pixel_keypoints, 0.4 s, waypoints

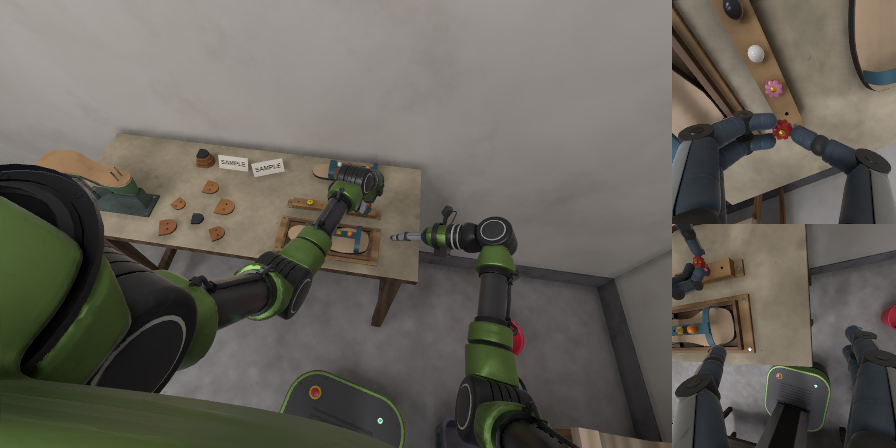R 235 57 909, -21 20 96, 95 26 15, 126, tips 0 -75 146, 12 74 147, -12 74 147. L 105 -59 1041, 6 45 89, 63 -71 32, 13, tips 0 15 129, 12 -15 131, -12 -15 130. Camera 922, 0 -51 -86

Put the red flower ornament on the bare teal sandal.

R604519500 L505460448509487451504494455t500497498i500502499m500503499
